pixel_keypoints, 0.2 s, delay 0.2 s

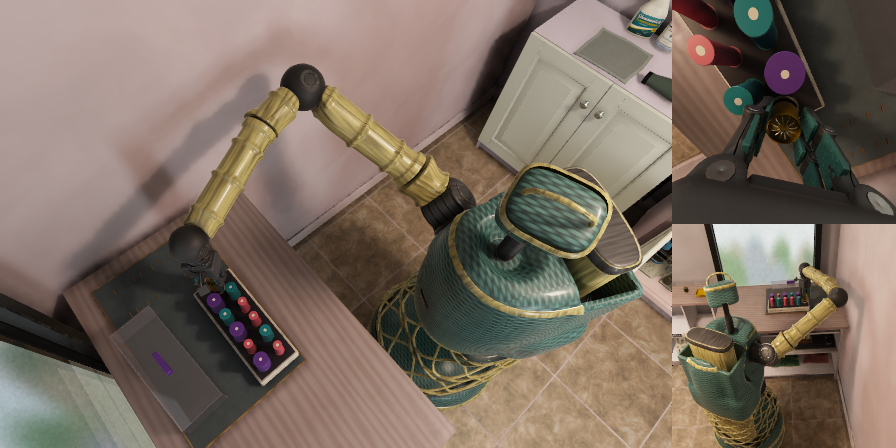R -333 152 1152, -3 46 89, -100 -7 0, 36. Base. Camera 1212, 3 -47 -88

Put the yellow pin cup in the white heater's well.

R366559504386585504368583504 B500500500
